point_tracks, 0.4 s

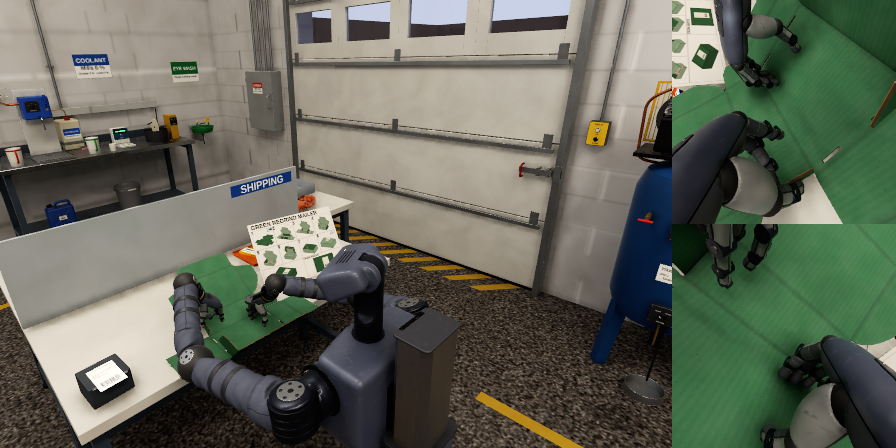R -296 366 1542, 1 92 38, -73 -25 63, 53, tips 14 14 124, 21 81 125, 4 84 125, -13 85 121, -28 87 109. L -458 351 1443, -31 84 44, -70 11 -71, 25, tips 19 -34 125, 21 -104 125, 5 -44 104, -13 -107 121, -29 -105 102. Base. Camera 1739, -2 -92 -38
0: (254.6, 292.1, 1.496)
1: (263.3, 323.1, 1.519)
2: (251.6, 315.3, 1.565)
3: (0.014, 0.014, 0.124)
4: (0.021, 0.081, 0.125)
5: (0.004, 0.084, 0.125)
6: (-0.013, 0.085, 0.121)
7: (-0.028, 0.087, 0.109)
10: (212.4, 295.7, 1.390)
11: (200.5, 323.1, 1.427)
12: (212.2, 319.5, 1.459)
13: (0.019, -0.034, 0.125)
14: (0.021, -0.104, 0.125)
15: (0.005, -0.044, 0.104)
16: (-0.013, -0.107, 0.121)
17: (-0.029, -0.105, 0.102)
base: (0.000, 0.000, 0.000)

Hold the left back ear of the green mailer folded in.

0: (254.9, 294.6, 1.501)
1: (264.2, 325.7, 1.522)
2: (251.8, 317.5, 1.571)
3: (0.015, 0.012, 0.125)
4: (0.021, 0.083, 0.126)
6: (-0.013, 0.086, 0.121)
10: (215.7, 299.1, 1.385)
11: (207.3, 327.8, 1.422)
12: (215.2, 325.2, 1.443)
13: (0.013, -0.054, 0.119)
14: (0.021, -0.106, 0.125)
15: (0.006, -0.039, 0.101)
16: (-0.013, -0.107, 0.122)
17: (-0.029, -0.106, 0.101)
